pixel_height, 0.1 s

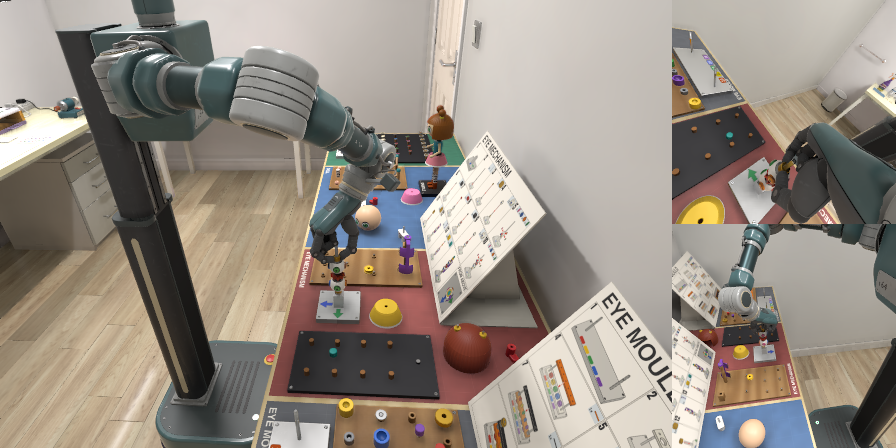R -17 497 674, 7 99 -15, -92 0 -40, 4, tips 18 33 107, 18 59 108, 7 45 62, -10 43 56, -22 42 51. Base. Camera 615, -2 52 85, 100 4 0

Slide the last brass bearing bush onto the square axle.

R335260119500500500498t500500499i500499500r500500500l500500500 B500500500
